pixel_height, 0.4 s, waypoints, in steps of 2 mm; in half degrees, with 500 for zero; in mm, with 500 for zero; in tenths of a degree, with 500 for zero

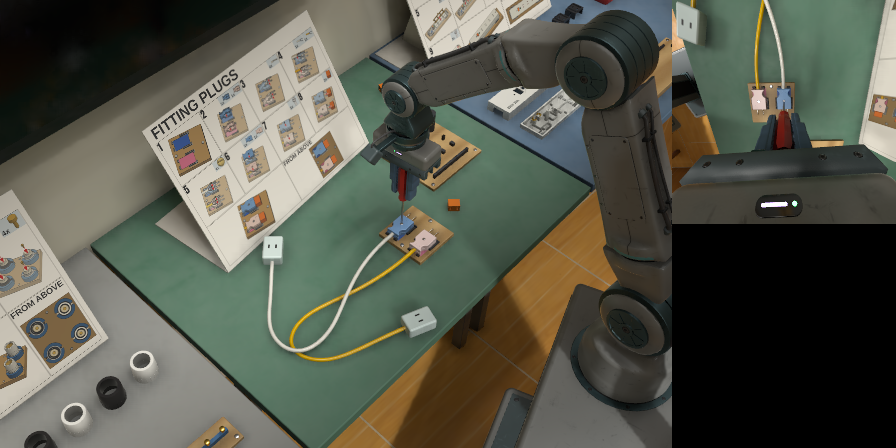R 94 1053 980, 0 100 0, -76 0 64, 20. Base. Camera 1932, -2 76 65, 100 2 0

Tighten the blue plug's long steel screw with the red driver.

R403188439500581500494
